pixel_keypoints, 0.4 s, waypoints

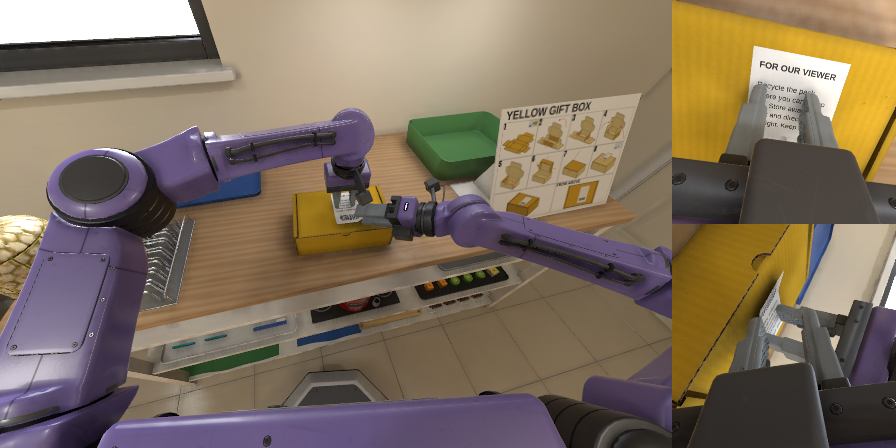R 66 -21 514, -82 -8 56, -49 -41 -77, 31. L 21 -60 577, -2 47 88, 99 -12 9, 30. Base. Head -3 50. Camera 496, 0 -64 -77

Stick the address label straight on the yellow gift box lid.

R587494478535494477528481486 L509421525517465522496468520 B500500500
